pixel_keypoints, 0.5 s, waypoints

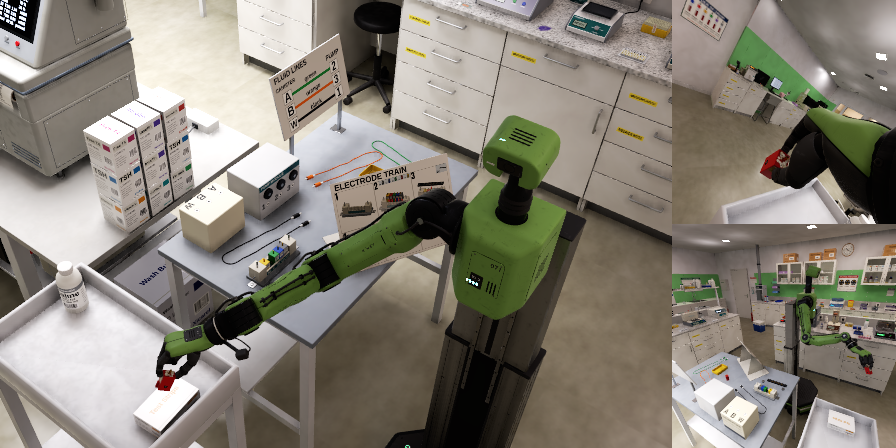R -379 340 1661, -45 75 49, -85 -20 -48, 13, tips 15 27 125, 15 66 126, 6 43 69, -10 42 61. Base. Camera 2586, 3 -73 -68

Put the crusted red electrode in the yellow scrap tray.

R353667500339720498330719502t501505499i500494499m500500501r500500501 B371497531
